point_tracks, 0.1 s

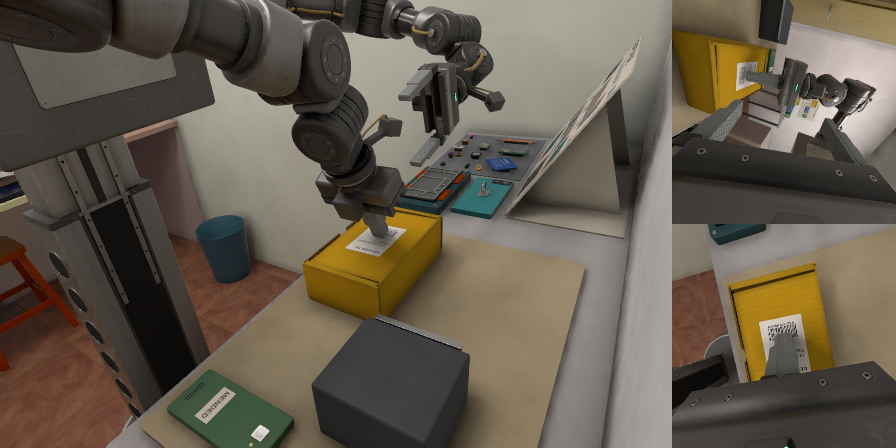R 66 7 629, 35 59 73, 81 19 -55, 0. L 124 -152 659, -57 65 -50, -26 -72 -64, 110. Base. Camera 404, -11 -87 -48
0: (353.5, 174.1, 0.541)
1: (372.4, 226.1, 0.634)
2: (383.8, 228.7, 0.623)
10: (444.6, 91.7, 0.720)
11: (406.3, 90.7, 0.617)
12: (417.6, 161.5, 0.701)
base: (0.000, 0.000, 0.000)

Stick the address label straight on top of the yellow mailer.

0: (353.9, 177.2, 0.542)
1: (372.4, 228.9, 0.635)
2: (383.8, 231.6, 0.624)
10: (445.6, 89.6, 0.719)
11: (407.2, 88.0, 0.616)
12: (418.4, 159.3, 0.699)
